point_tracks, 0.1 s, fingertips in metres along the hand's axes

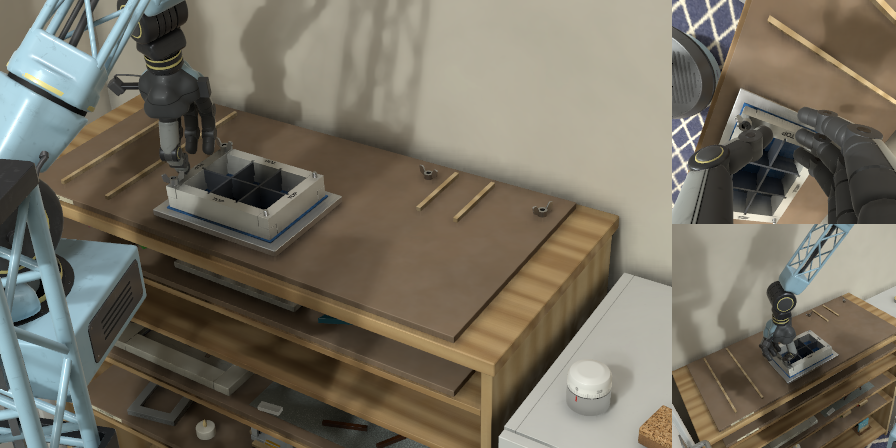R -253 -121 1891, 9 74 67, 17 -67 72, 29, tips 0 -27 176, 30 25 178, 0 25 178, -30 25 178. Camera 1010, -6 -84 -54
0: (171.5, 93.3, 1.811)
1: (181.2, 160.3, 1.874)
2: (189.0, 142.2, 1.909)
3 thumb: (0.000, -0.027, 0.176)
4 index: (0.030, 0.025, 0.178)
5 middle: (0.000, 0.025, 0.178)
6 ring: (-0.030, 0.025, 0.178)

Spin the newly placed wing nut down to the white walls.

0: (175.2, 98.7, 1.794)
1: (185.1, 165.9, 1.857)
2: (192.7, 147.8, 1.891)
3 thumb: (0.000, -0.026, 0.176)
